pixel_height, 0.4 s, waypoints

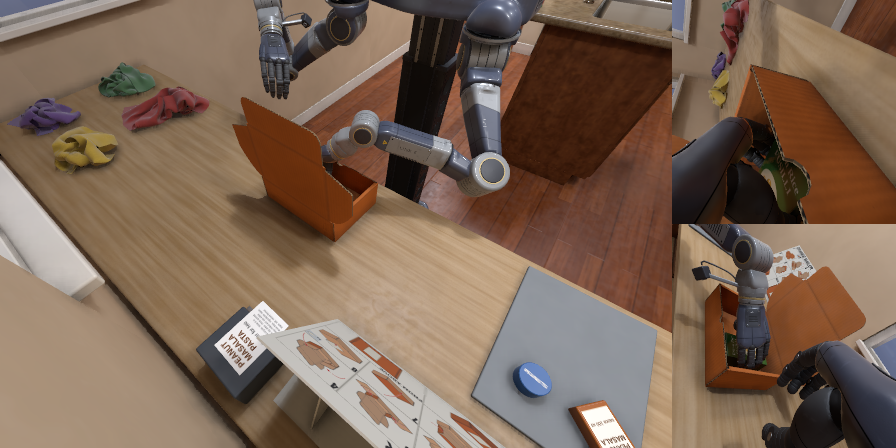R -164 438 820, -9 95 -29, 28 -26 -92, 42, tips 15 19 124, 21 75 125, 4 75 125, -13 75 121, -27 78 109. L -89 609 618, -33 87 -38, 76 0 -65, 66, tips 14 -3 125, 21 -84 125, 4 -84 126, -12 -85 121, -27 -81 109. Base. Camera 638, -2 79 61, 100 2 0

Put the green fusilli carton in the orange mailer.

R281090200500500500499t500500500m500500500r500500500l500500500 L309184029500500500516t500508500i500488500m500488500r500488500l500487498 B500500500
